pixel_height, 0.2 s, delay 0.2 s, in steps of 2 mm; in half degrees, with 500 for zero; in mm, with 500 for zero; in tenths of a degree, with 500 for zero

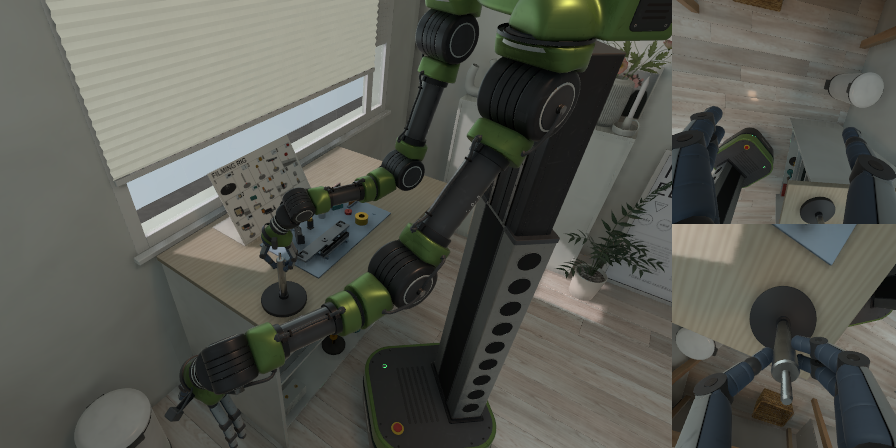R -161 846 906, 2 100 0, 100 -2 -5, 18, tips 0 -19 144, 12 16 145, -12 17 145. L -243 783 406, -9 100 -4, -84 -6 54, 126, tips 0 75 145, 12 -74 147, -12 -74 147. Base. Camera 1803, 1 60 80, 100 -1 0

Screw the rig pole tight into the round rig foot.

R279264478500532501482t500528486i500478490m500478490 L208414510500500500500 B500500500
